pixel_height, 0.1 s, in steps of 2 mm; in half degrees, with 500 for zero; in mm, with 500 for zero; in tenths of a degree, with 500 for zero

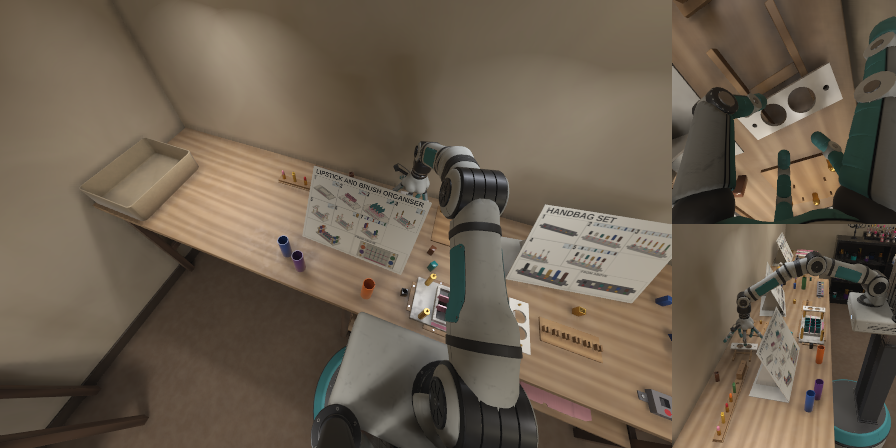R 311 809 661, 0 100 0, 99 0 -17, 74, tips 0 -45 147, 113 -36 129, 27 36 147, -26 36 146, -112 -36 130. Base. Camera 1676, 0 83 55, 100 0 0

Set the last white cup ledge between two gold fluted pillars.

R406203417500500500499t500500500i500500500m500500500r500500500l500500500 B500500500
